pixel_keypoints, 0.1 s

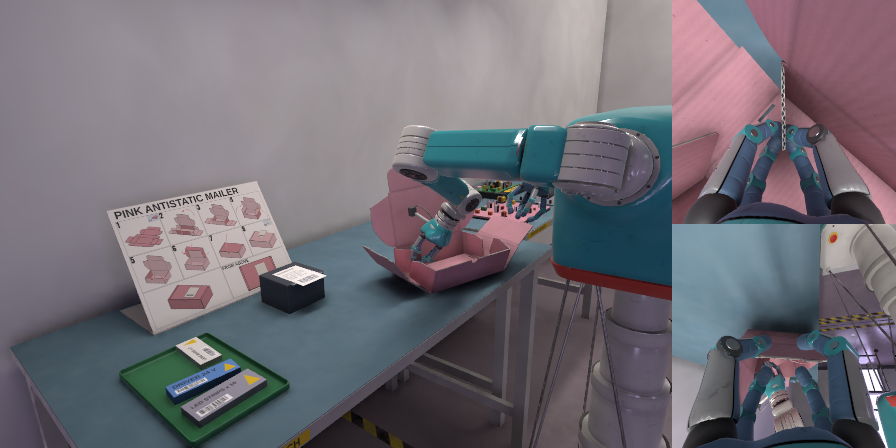R 542 -29 1311, -46 89 -4, -13 -11 -99, 41, tips 0 -27 123, 27 0 123, 0 27 123, -28 0 123. L 225 98 1229, -46 78 42, -30 -58 76, 1, tips 0 6 122, 9 0 124, 0 -9 122, -6 0 122. Base. Camera 1282, -5 -96 -27

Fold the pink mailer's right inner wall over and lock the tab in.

R703432495678484487682478497t500508498i490500497m500489497r511500497 L605501500580550498581555503t500478483i467500471m498533470r532500470 B500500500
